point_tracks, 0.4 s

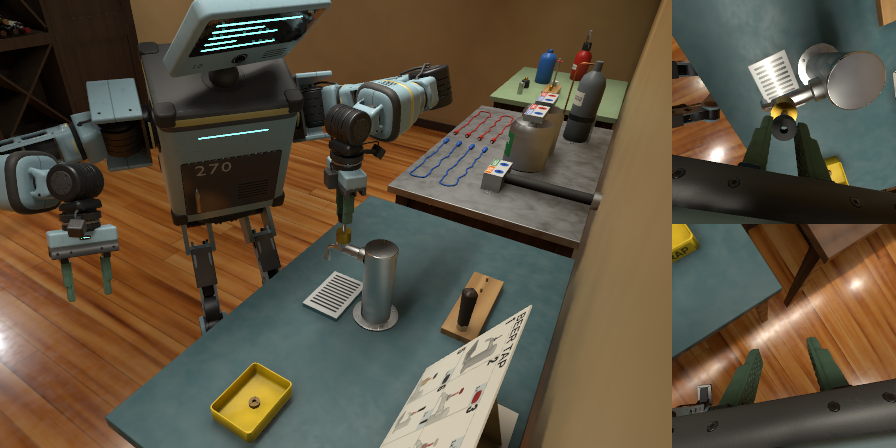R -470 128 855, 4 99 15, -79 12 -61, 50. L 19 -21 997, -3 84 54, 36 51 -78, 25. Base. Camera 1533, 2 -84 -54
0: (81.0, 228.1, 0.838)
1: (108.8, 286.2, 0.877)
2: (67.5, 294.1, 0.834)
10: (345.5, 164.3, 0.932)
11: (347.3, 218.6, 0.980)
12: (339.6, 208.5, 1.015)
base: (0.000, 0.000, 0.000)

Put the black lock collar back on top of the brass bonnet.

0: (81.0, 228.2, 0.838)
1: (108.8, 286.4, 0.877)
2: (67.5, 294.2, 0.834)
10: (345.4, 175.7, 0.947)
11: (346.1, 227.1, 0.999)
12: (340.6, 219.7, 1.024)
